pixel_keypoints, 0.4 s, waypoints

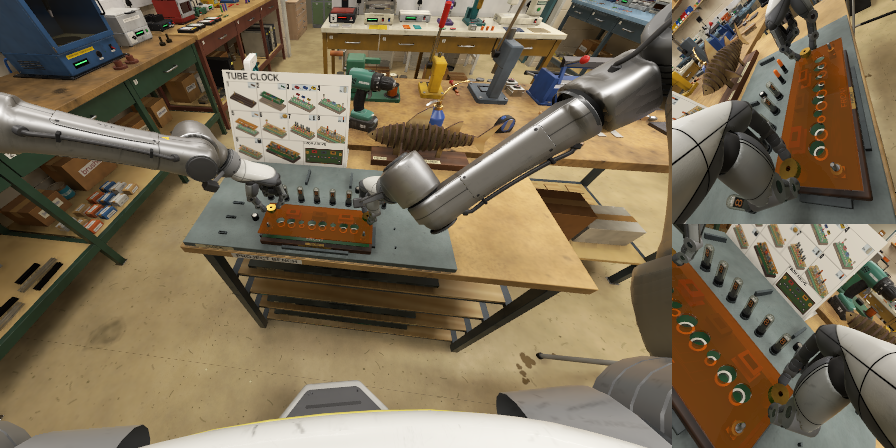R 84 -25 633, 1 64 77, -23 -75 62, 13, tips 15 30 133, 18 71 135, 7 48 68, -11 46 60. L -179 -50 654, -1 65 76, -91 30 -27, 12, tips 16 -32 133, 20 -70 134, 7 -49 68, -11 -47 60. Base. Head -4 50. Camera 555, 0 -64 -77

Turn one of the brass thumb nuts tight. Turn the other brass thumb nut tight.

R535431502534488507527480494t500500500i500500500m500499504r500499504 L424419499432476497437470499t502478493i500518495m500501507r500502507 B500500500
